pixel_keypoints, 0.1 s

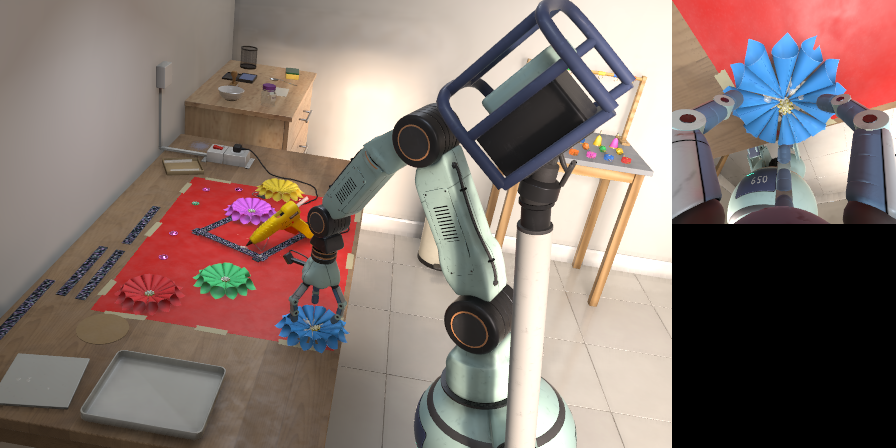R -48 209 1598, -13 88 46, 83 -16 54, 89, tips 0 -59 147, 43 25 147, -42 24 147. Base. Camera 1722, 13 -88 -45

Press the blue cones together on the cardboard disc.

R485565500463635503495621497t500509500i490494500m510494500 B500500500
